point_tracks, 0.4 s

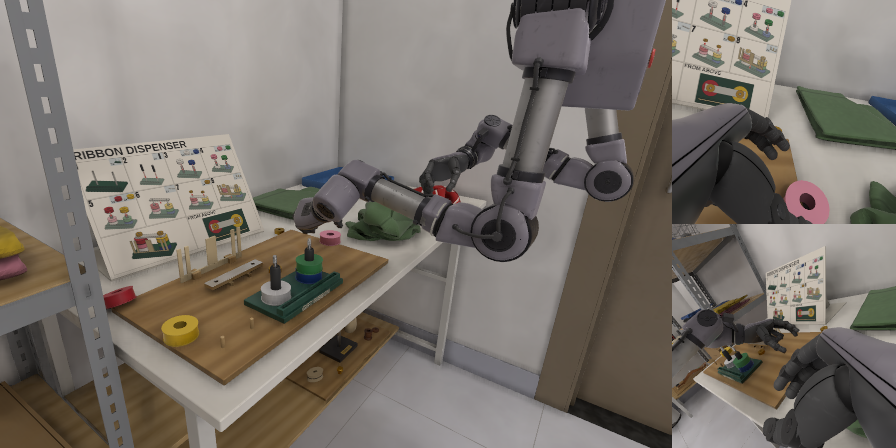R 270 -98 1024, -24 76 -61, -97 -12 23, 29, tips 15 25 125, 22 69 126, 5 69 125, -13 70 122, -33 70 109. L -34 -7 1013, 30 39 87, 91 18 -38, 74, tips 15 -2 124, 25 -91 125, 5 -91 126, -11 -40 66, -27 -38 59. Base. Camera 437, 3 -94 -35
0: (442.4, 155.2, 1.097)
1: (449.0, 186.2, 1.019)
2: (429.5, 184.3, 1.030)
3: (0.015, 0.025, 0.125)
4: (0.022, 0.069, 0.126)
5: (0.005, 0.069, 0.125)
6: (-0.013, 0.070, 0.122)
7: (-0.033, 0.070, 0.109)
10: (305.0, 199.8, 0.908)
11: (338.6, 223.5, 0.995)
12: (305.7, 217.1, 1.031)
13: (0.015, -0.002, 0.124)
14: (0.025, -0.091, 0.125)
15: (0.005, -0.091, 0.126)
16: (-0.011, -0.040, 0.066)
17: (-0.027, -0.038, 0.059)
base: (0.000, 0.000, 0.000)

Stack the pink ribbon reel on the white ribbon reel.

0: (442.5, 155.2, 1.098)
1: (449.1, 186.2, 1.019)
2: (429.6, 184.3, 1.030)
5: (0.005, 0.068, 0.125)
7: (-0.033, 0.071, 0.109)
10: (310.0, 210.7, 0.943)
11: (342.0, 232.6, 1.030)
12: (310.2, 226.2, 1.065)
14: (0.024, -0.091, 0.125)
16: (-0.012, -0.040, 0.066)
